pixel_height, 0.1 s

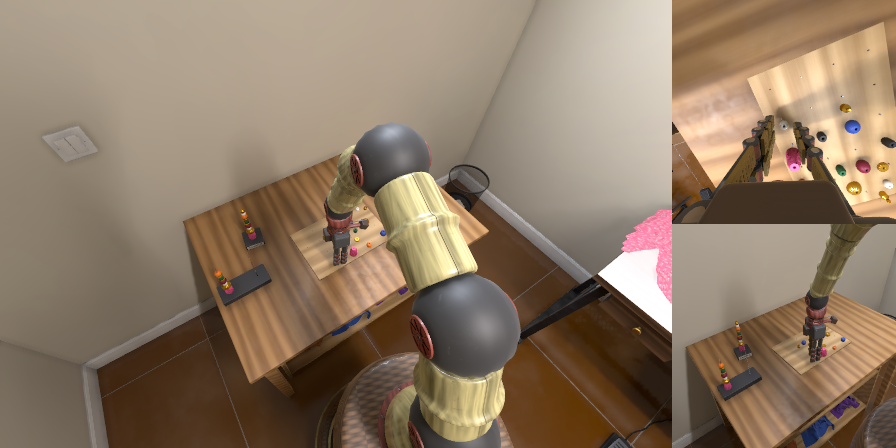R 10 932 531, 0 100 -1, -25 0 97, 30. Base. Camera 977, 0 81 58, 100 0 0

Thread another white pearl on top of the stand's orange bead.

R337255039 B500500500
